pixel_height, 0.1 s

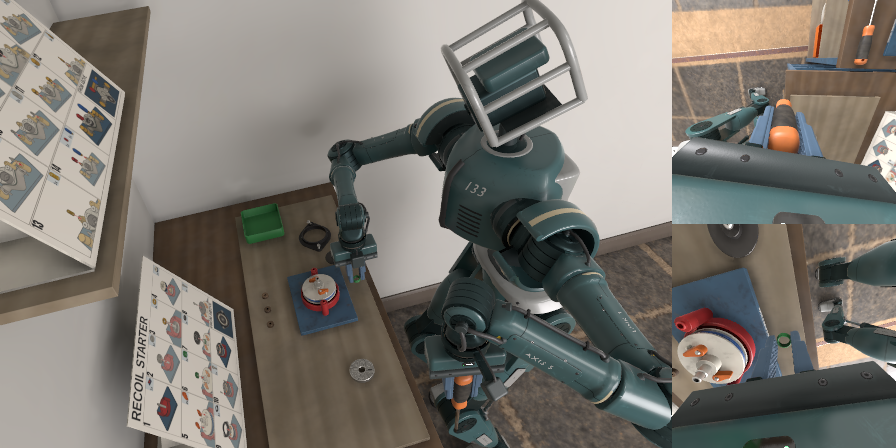R -40 967 865, 0 100 0, 97 1 24, 20. L 132 747 408, 2 100 -3, -100 2 -4, 29. Base. Camera 1030, -6 67 74, 100 10 0

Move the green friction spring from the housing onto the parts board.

R360281032500499500495 L460388283500500500472
